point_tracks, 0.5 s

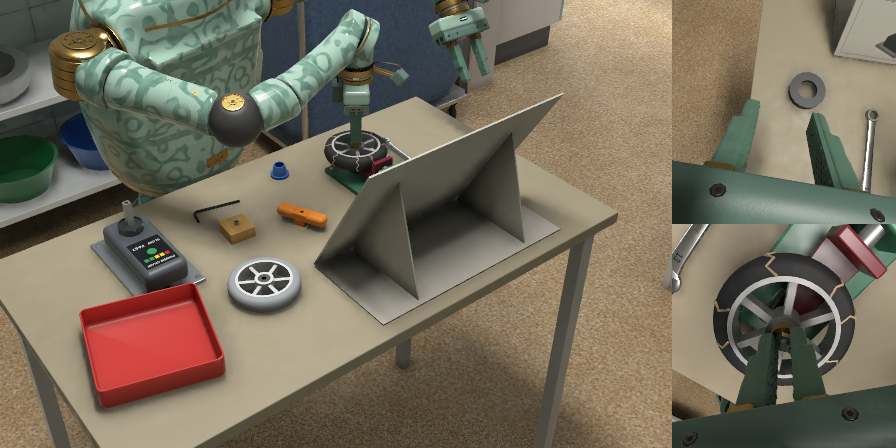R 39 -176 1729, 1 80 60, 0 60 -80, 12. L 281 -308 1792, 34 94 5, -85 33 -41, 40. Camera 1799, -1 -80 -60
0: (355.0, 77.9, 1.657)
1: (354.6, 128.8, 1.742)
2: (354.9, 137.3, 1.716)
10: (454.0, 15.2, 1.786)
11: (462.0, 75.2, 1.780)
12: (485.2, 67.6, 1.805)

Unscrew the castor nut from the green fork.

0: (355.1, 77.3, 1.658)
1: (350.6, 130.9, 1.734)
2: (358.8, 134.1, 1.725)
10: (454.0, 15.1, 1.786)
11: (462.0, 75.2, 1.780)
12: (485.2, 67.6, 1.805)
